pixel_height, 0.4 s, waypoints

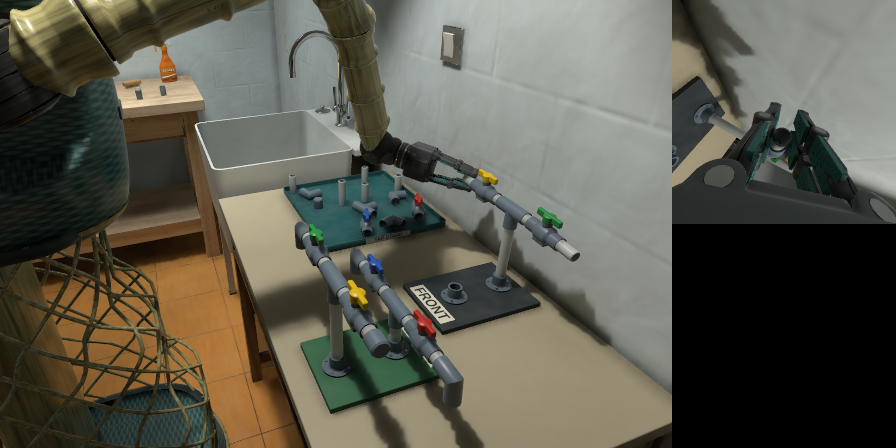R 298 448 1024, 89 21 -41, 26 -96 7, 21. Base. Camera 653, -1 48 88, 100 2 0

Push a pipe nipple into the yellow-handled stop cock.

R467179202497501499479 B500500500
